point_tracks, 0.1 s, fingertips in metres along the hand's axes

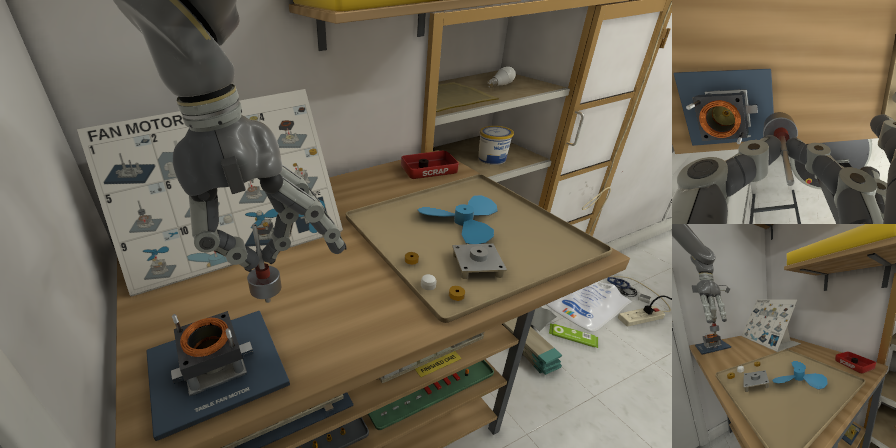R -99 35 521, 15 81 57, 93 -31 20, 2, tips 0 -14 175, 30 95 176, 0 11 177, -30 95 176. Base. Camera 488, -5 -84 -55
0: (229.9, 166.5, 0.453)
1: (249.3, 253.0, 0.518)
2: (266.0, 247.4, 0.523)
3 thumb: (0.000, -0.014, 0.175)
4 index: (0.030, 0.095, 0.176)
5 middle: (0.000, 0.011, 0.177)
6 ring: (-0.030, 0.095, 0.176)
base: (0.000, 0.000, 0.000)

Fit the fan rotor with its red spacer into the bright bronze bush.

0: (186.5, 178.2, 0.436)
1: (212.2, 265.8, 0.502)
2: (228.1, 260.2, 0.507)
3 thumb: (0.000, -0.002, 0.169)
4 index: (0.030, 0.096, 0.176)
5 middle: (0.000, -0.010, 0.167)
